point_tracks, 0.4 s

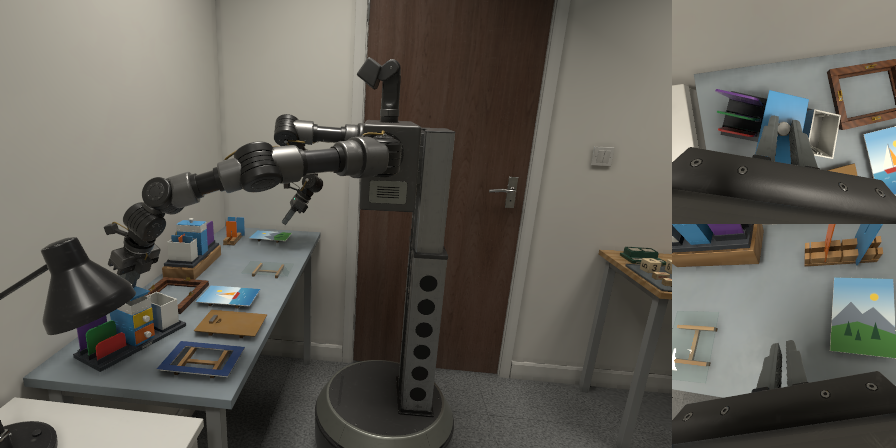R -224 -12 1877, -59 80 13, -17 -28 95, 8. L -547 158 1121, -42 78 46, 49 -22 84, 16. Base. Camera 1397, 3 -96 -28
0: (299.9, 198.3, 1.862)
1: (284.3, 221.1, 1.864)
2: (283.9, 219.4, 1.890)
10: (136.2, 248.6, 1.066)
11: (132.9, 280.8, 1.136)
12: (120.4, 285.5, 1.106)
base: (0.000, 0.000, 0.000)

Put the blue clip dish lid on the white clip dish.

0: (299.8, 198.3, 1.862)
1: (284.2, 221.2, 1.863)
2: (283.9, 219.4, 1.891)
10: (137.1, 254.2, 1.070)
11: (130.9, 286.6, 1.134)
12: (124.0, 289.3, 1.117)
